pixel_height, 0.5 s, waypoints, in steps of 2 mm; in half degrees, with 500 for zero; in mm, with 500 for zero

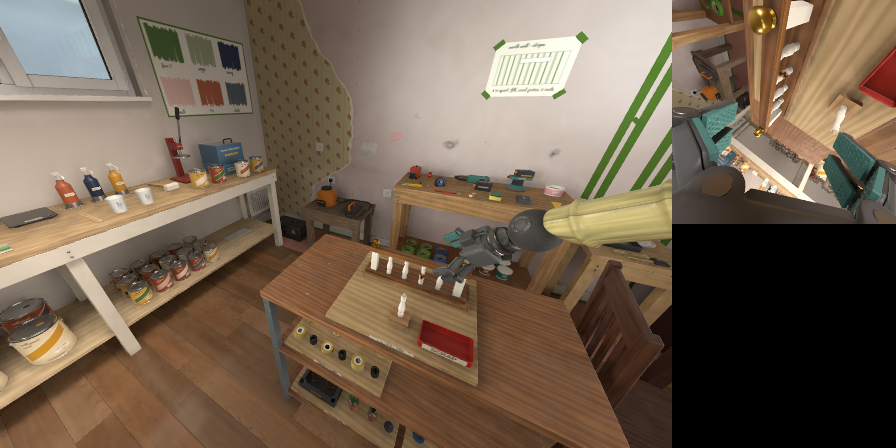R 312 391 521, -37 73 58, -47 39 -79, 112. Camera 1407, 0 47 88, 100 0 0

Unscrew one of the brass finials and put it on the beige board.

R458258502486501467500
